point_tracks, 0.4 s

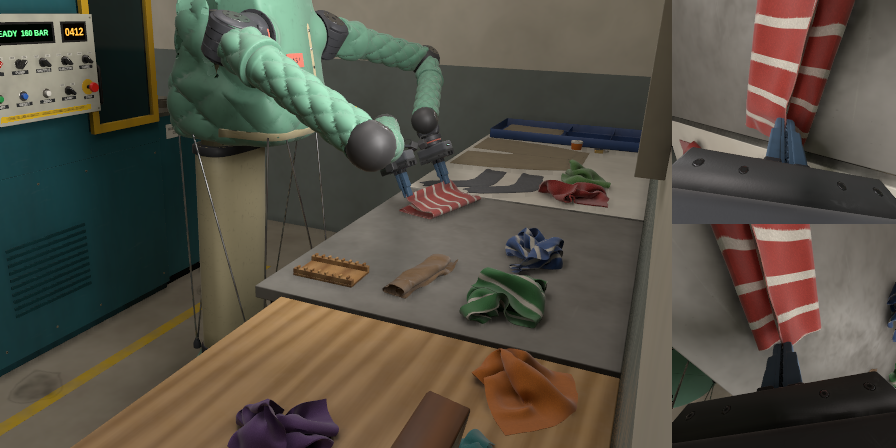R 218 -94 1949, 33 94 -1, 67 -24 -71, 2. L 357 -142 2096, 32 95 0, -67 22 71, 2. Base. Camera 1393, 2 -95 -32
0: (393.5, 154.7, 1.950)
1: (403.8, 192.9, 1.957)
2: (409.1, 191.0, 1.941)
10: (432.3, 145.0, 2.096)
11: (441.4, 180.7, 2.104)
12: (446.7, 178.8, 2.089)
base: (0.000, 0.000, 0.000)

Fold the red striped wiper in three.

0: (385.3, 162.9, 1.979)
1: (401.8, 198.0, 1.967)
2: (406.1, 195.0, 1.954)
10: (423.6, 152.5, 2.124)
11: (438.9, 185.2, 2.113)
12: (443.2, 182.4, 2.100)
